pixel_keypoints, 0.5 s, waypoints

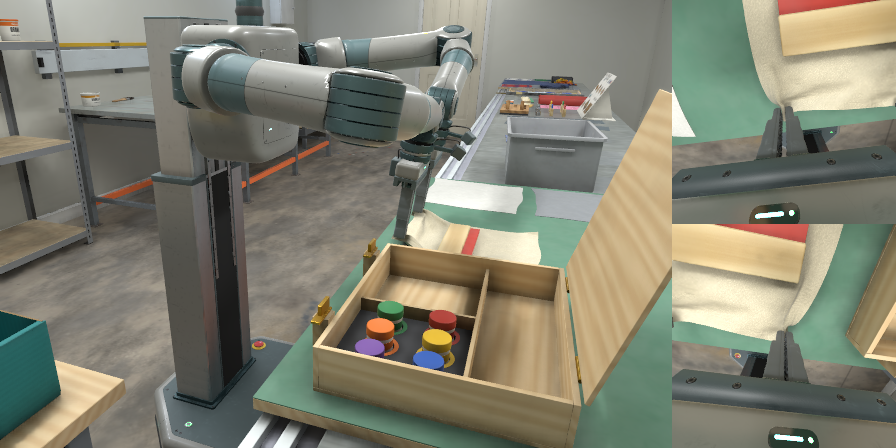R 141 16 1104, -13 91 38, -34 33 -88, 2. L 209 -45 1272, -13 92 38, -34 32 -89, 7. Base. Camera 447, 1 -94 -35

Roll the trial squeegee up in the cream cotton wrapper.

R607420470588495473587498478 L620393474602461481603458476 B500500500
